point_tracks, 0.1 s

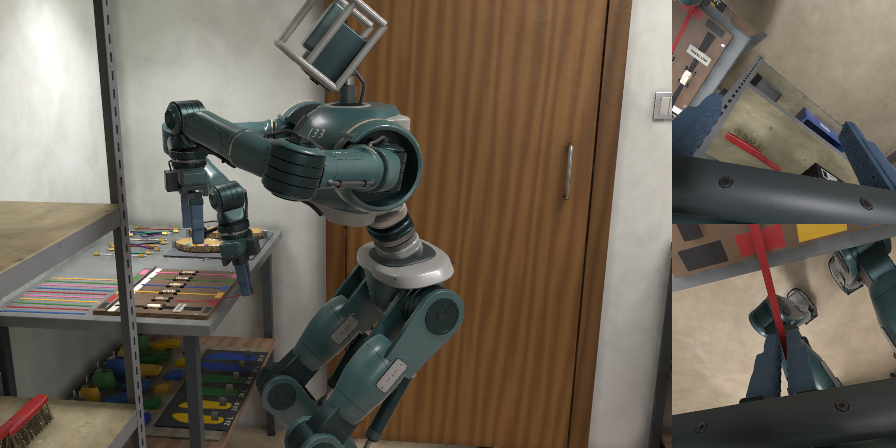R -195 142 1554, 17 96 23, 12 -25 96, 7. L -269 10 1335, 0 97 26, 34 24 -91, 110. Base. Camera 582, 0 -97 -26
0: (234.7, 235.8, 1.527)
1: (244.2, 290.2, 1.541)
2: (247.3, 286.0, 1.567)
10: (188.3, 165.1, 1.304)
11: (197.4, 237.0, 1.276)
12: (186.7, 219.9, 1.394)
base: (0.000, 0.000, 0.000)

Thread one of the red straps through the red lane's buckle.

0: (231.5, 237.7, 1.529)
1: (240.0, 292.2, 1.544)
2: (243.2, 287.9, 1.570)
